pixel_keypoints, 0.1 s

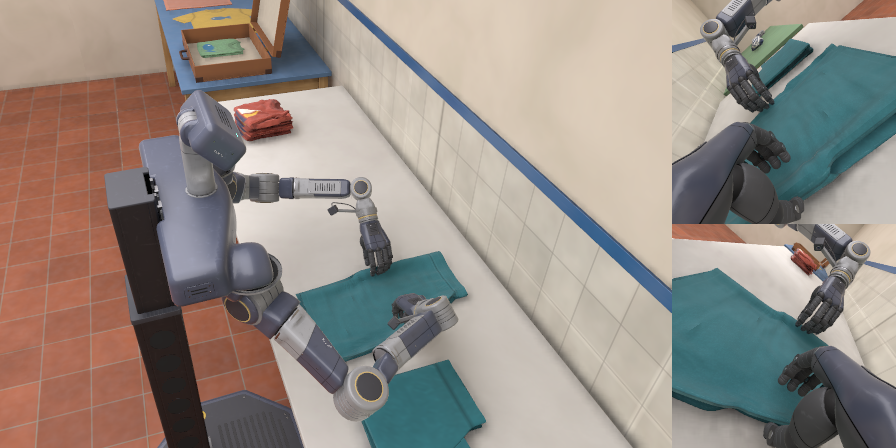R 181 272 1585, -7 68 73, -31 -71 63, 47, tips 15 16 124, 21 78 125, 4 78 126, -13 79 122, -28 81 109. L 106 129 1762, 4 88 47, -31 -44 84, 43, tips 15 -18 124, 21 -76 125, 3 -76 125, -12 -77 121, -28 -78 110. Base. Camera 1226, 1 -79 -62

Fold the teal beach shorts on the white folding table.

R572614505570669503559636506t500500500i500500500m500499500r500500500l500500500 L533516504530561502536574507t501500500i500500500m500500500r500500500l500501500 B500500500
